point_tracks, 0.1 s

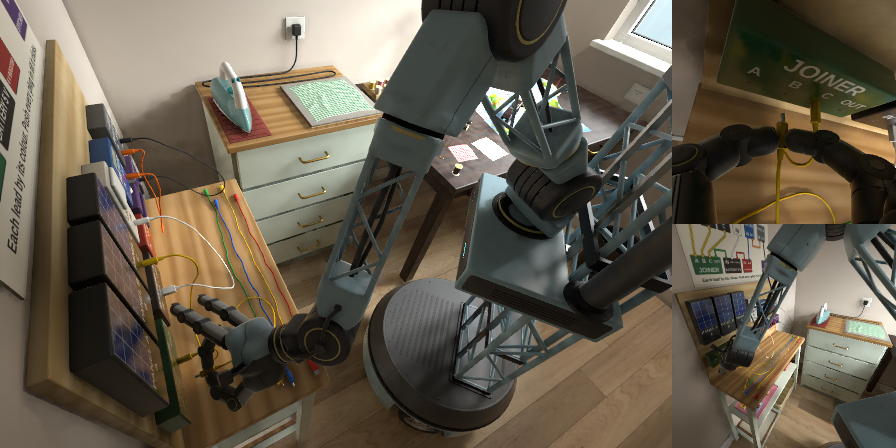R -237 271 607, -83 41 39, -38 -91 15, 4, tips 0 -17 158, 30 124 158, 0 11 161, -30 126 155. Base. Camera 1519, 10 -66 -75
0: (254.2, 353.0, 0.560)
1: (208.8, 376.0, 0.605)
2: (204.6, 363.2, 0.608)
3: (0.000, -0.017, 0.158)
4: (0.030, 0.124, 0.158)
5: (0.000, 0.011, 0.161)
6: (-0.030, 0.126, 0.155)
base: (0.000, 0.000, 0.000)

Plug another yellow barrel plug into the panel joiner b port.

0: (242.0, 355.3, 0.548)
1: (199.5, 378.3, 0.598)
2: (196.0, 367.5, 0.601)
3: (0.000, -0.009, 0.154)
5: (0.000, -0.001, 0.154)
